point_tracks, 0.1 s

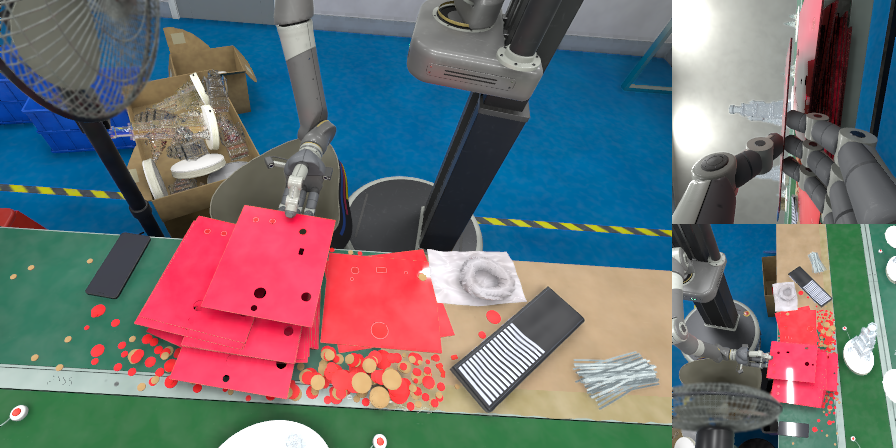R -97 -25 801, -17 78 -60, -6 60 80, 0, tips 0 -11 175, 30 9 177, 0 9 178, -30 9 178. Camera 1450, 6 -60 -80
0: (302.9, 173.5, 0.873)
1: (290.6, 208.9, 0.793)
2: (291.0, 214.6, 0.809)
3: (0.000, -0.011, 0.175)
4: (0.030, 0.009, 0.177)
5: (0.000, 0.009, 0.178)
6: (-0.030, 0.009, 0.178)

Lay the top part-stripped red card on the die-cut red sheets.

0: (321.2, 175.8, 0.872)
1: (312.6, 211.5, 0.791)
2: (312.5, 217.1, 0.807)
3: (0.000, 0.001, 0.170)
4: (0.030, 0.002, 0.174)
5: (0.000, 0.002, 0.175)
6: (-0.030, 0.002, 0.175)
